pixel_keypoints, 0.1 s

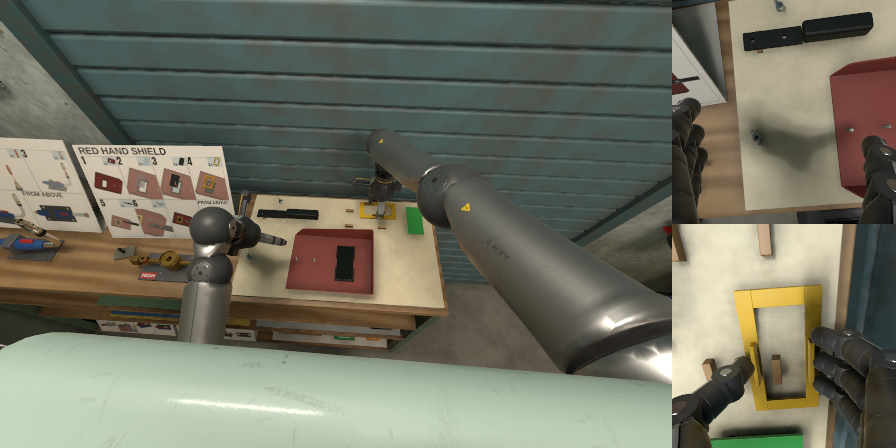R 144 -58 906, 1 52 85, 4 -85 52, 48, tips 0 -34 145, 23 30 146, 0 32 147, -23 31 146. L -218 30 713, 2 10 99, 97 24 -4, 126, tips 0 76 145, 23 -74 147, 0 -74 147, -23 -74 147. Base. Head 4 57. Camera 771, 0 -54 -84

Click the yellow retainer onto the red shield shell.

R547434481541479487541460479t500510498i500497499m500494499r500495499 L402511500445525500393505500 B500500500 E499500
